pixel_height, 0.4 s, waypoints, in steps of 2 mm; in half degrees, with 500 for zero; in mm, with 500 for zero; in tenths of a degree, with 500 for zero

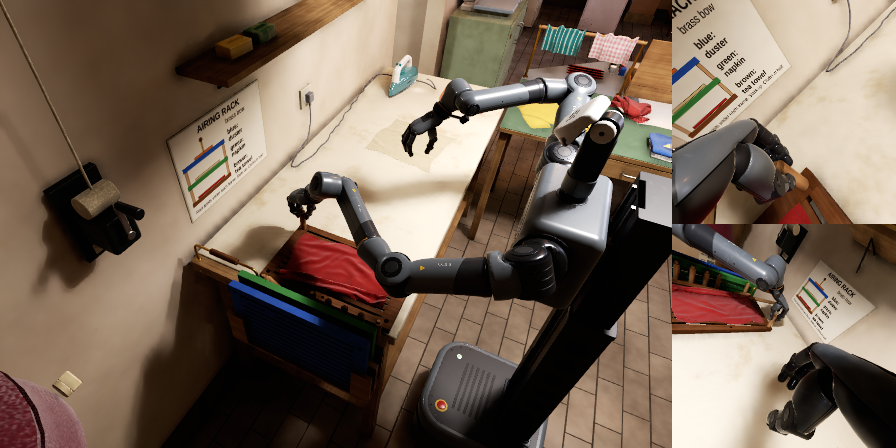R 282 804 1205, 0 100 0, -99 0 -12, 40, tips 17 19 124, 26 75 125, 6 75 125, -15 75 121. L -103 949 1046, -2 100 3, 79 4 -62, 10, tips 17 -35 123, 25 -61 125, 6 -62 124, -14 -43 56. Base. Camera 1885, 0 69 73, 100 0 0

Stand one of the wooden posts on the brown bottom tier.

R418150540500500500501t500500500i500500500r500500500 L303213468500500500502t500501500i500499500m500499500r500501501 B500500500
